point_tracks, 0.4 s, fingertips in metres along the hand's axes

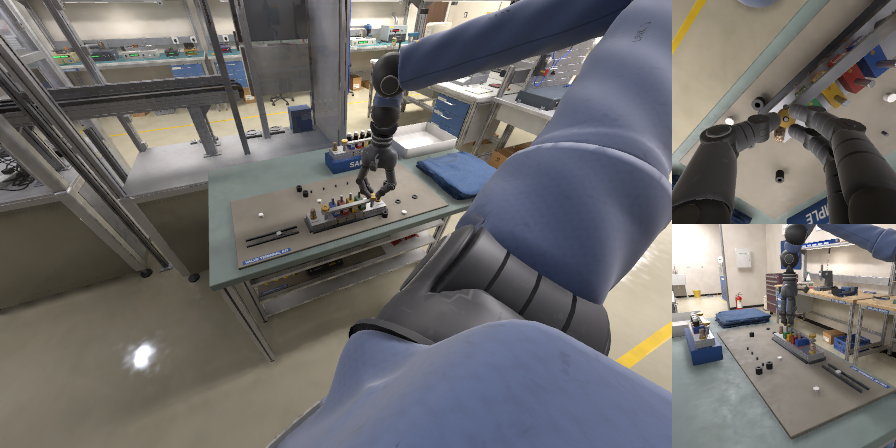R 134 -110 801, 0 72 70, -91 -29 30, 9, tips 0 -16 175, 15 15 177, -15 17 178. Base. Head -48 44. Camera 586, 0 -72 -70
0: (377.9, 160.2, 0.717)
1: (377.5, 192.4, 0.797)
2: (369.5, 190.3, 0.806)
3 thumb: (0.000, -0.016, 0.175)
4 index: (0.015, 0.015, 0.177)
5 middle: (-0.015, 0.017, 0.178)
base: (0.000, 0.000, 0.000)
head: (-0.839, 0.766)

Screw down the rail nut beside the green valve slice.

0: (377.2, 161.2, 0.718)
1: (375.5, 194.7, 0.792)
2: (370.5, 190.0, 0.811)
3 thumb: (0.000, -0.017, 0.176)
4 index: (0.015, 0.016, 0.178)
5 middle: (-0.015, 0.015, 0.178)
head: (-0.838, 0.766)
